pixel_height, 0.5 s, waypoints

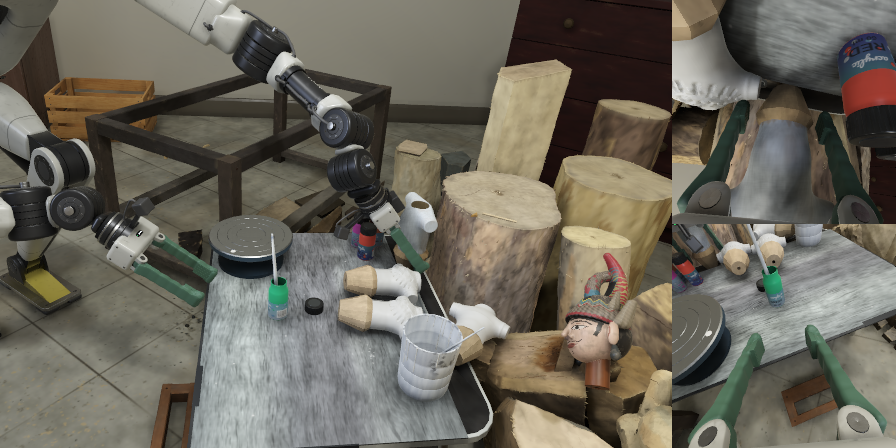R -202 592 799, 85 52 -10, -12 0 -99, 60. L 212 606 982, 60 79 14, -22 0 98, 96. Camera 646, 4 49 87, 100 -8 0

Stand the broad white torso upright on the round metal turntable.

R200284054 L412255030500500500500
